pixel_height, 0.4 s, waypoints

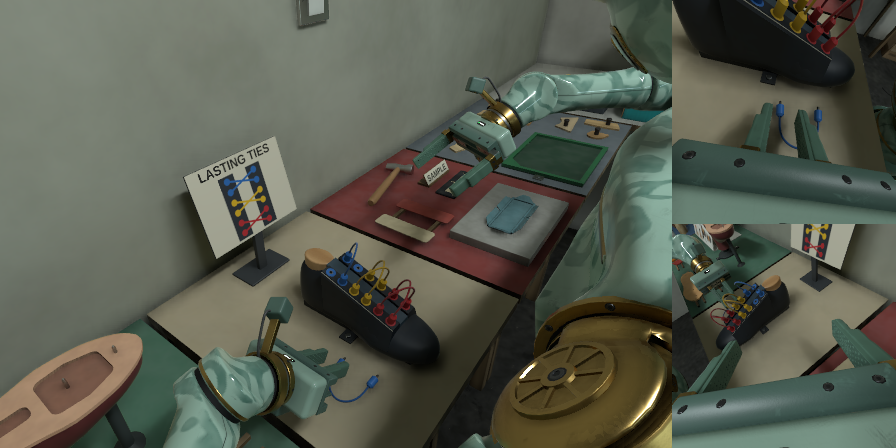R 165 359 691, -79 52 -32, -36 2 93, 110. L -26 513 416, 52 57 64, 78 0 -63, 28. Base. Camera 549, -2 55 83, 100 3 0

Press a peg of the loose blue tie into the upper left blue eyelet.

R437172190 L330361034501500500495 B500500500
